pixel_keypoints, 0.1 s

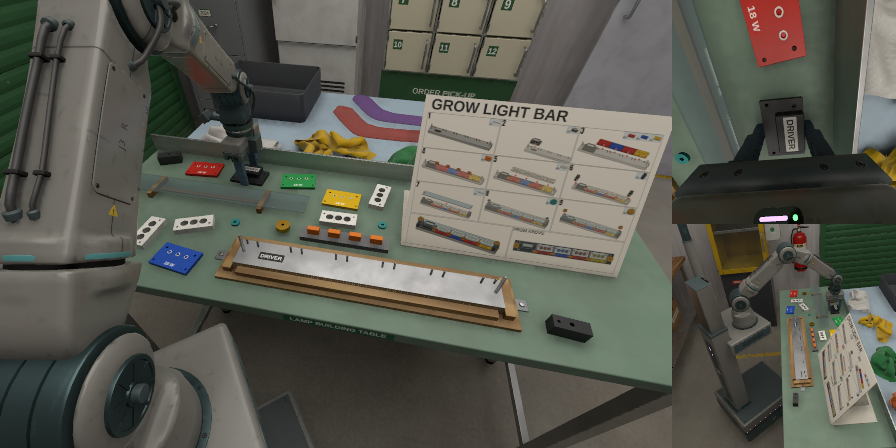R -228 -132 831, -1 71 71, 24 -68 69, 55. Base. Camera 509, 1 -71 -71

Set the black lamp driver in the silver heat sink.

R404359496408433500418412492 B500500500
